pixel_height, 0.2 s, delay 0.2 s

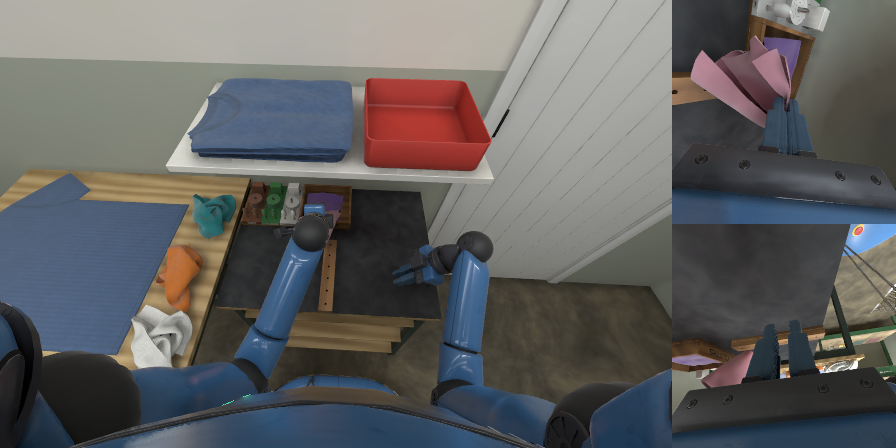R 177 705 318, -60 80 3, -5 0 -100, 15. L -52 628 483, 1 66 75, -4 -75 66, 4. Head 3 54. Camera 794, 0 81 58, 100 0 0

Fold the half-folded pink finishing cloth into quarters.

L321209167503508505496 E501500
